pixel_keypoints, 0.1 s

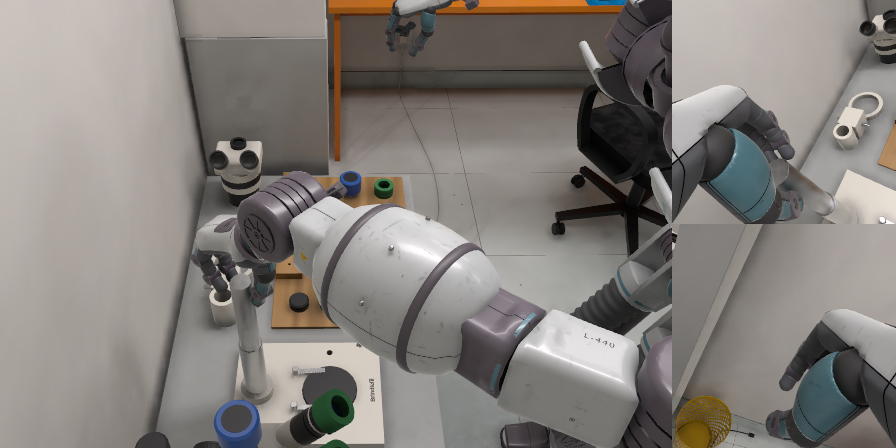R 166 -435 1635, -17 68 71, -97 -24 -1, 15, tips 22 33 154, 23 83 155, 9 55 93. L -137 90 963, 1 71 70, 82 40 -41, 38, tips 22 -29 153, 33 -87 155, 9 -87 155. Base. Camera 1893, 0 -71 -70

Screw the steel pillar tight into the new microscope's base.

R579168500574238500557232500t500500500i500500500m500500500 L395504501425598507385583496t500500500m500500500 B500500500
